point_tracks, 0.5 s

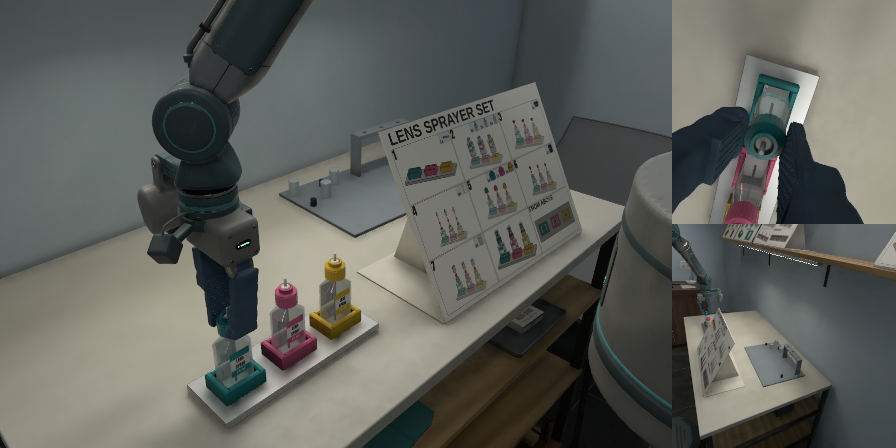R -137 110 671, 0 88 48, -69 -35 64, 28. Base. Camera 532, -1 -88 -48
0: (211.5, 227.1, 0.614)
1: (233.6, 322.7, 0.656)
2: (211.5, 305.0, 0.687)
base: (0.000, 0.000, 0.000)

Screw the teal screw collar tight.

0: (215.8, 227.9, 0.616)
1: (230.6, 329.1, 0.649)
2: (223.9, 299.9, 0.699)
